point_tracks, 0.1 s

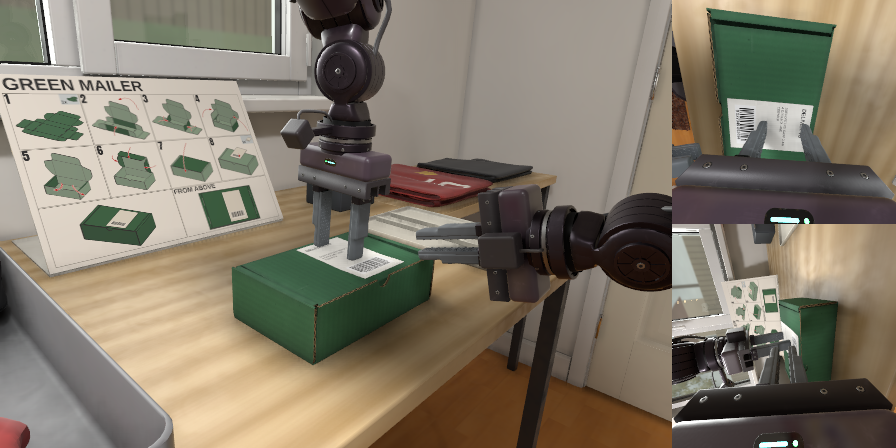R 108 23 532, -75 4 66, 15 98 12, 12. L 3 24 592, -7 95 32, -73 -26 63, 47. Base. Camera 276, 4 -95 -30
0: (538.0, 241.6, 0.453)
1: (427.5, 229.0, 0.530)
2: (431.1, 256.2, 0.534)
10: (343.9, 148.2, 0.554)
11: (318.4, 234.5, 0.613)
12: (357.2, 249.7, 0.571)
base: (0.000, 0.000, 0.000)

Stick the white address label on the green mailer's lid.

0: (536.5, 242.0, 0.454)
1: (426.4, 229.3, 0.531)
2: (430.0, 256.5, 0.535)
10: (343.1, 153.2, 0.555)
11: (317.9, 239.1, 0.614)
12: (356.9, 254.3, 0.571)
